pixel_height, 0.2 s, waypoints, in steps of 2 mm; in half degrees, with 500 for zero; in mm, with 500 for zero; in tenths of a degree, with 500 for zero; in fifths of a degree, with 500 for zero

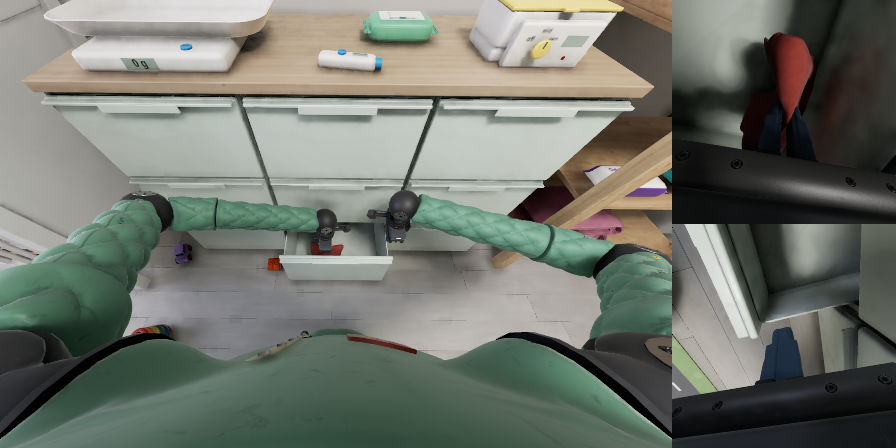R 200 721 405, 0 100 4, 1 -4 100, 0. L -36 869 434, 0 100 -3, 0 -3 -100, 8. Base. Head 0 56. Camera 1042, 0 84 54, 100 -1 0

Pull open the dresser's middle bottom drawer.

R388237161500500500500 L326248086500500500499 B500500500
